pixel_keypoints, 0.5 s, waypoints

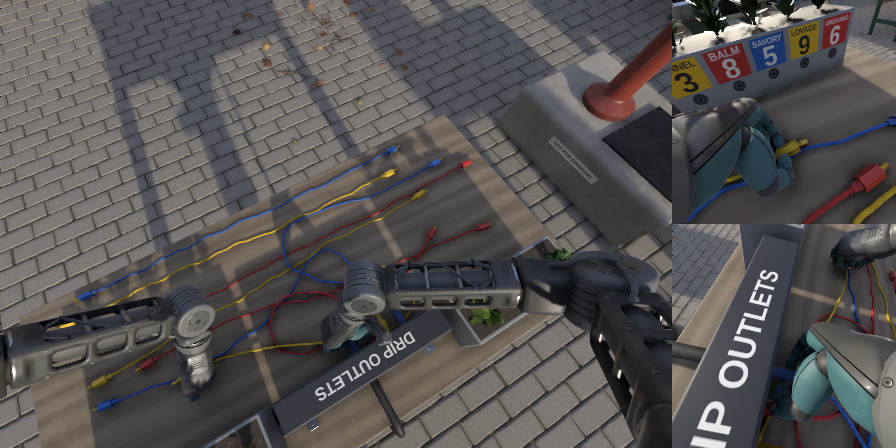R 39 264 719, 41 51 76, -89 42 19, 15, tips 17 26 106, 17 68 108, 6 44 74, -10 40 66. L -322 337 720, -40 42 81, -37 -89 28, 2, tips 18 -34 106, 18 -58 108, 6 -44 69, -10 -40 61. Base. Camera 793, 0 -40 -92

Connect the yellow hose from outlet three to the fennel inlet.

R490646468523664471506674473t500500500i500500500m500500499r500500499 L355716459351719461354730464t501482490i504518489m500500496r500499496 B500500500
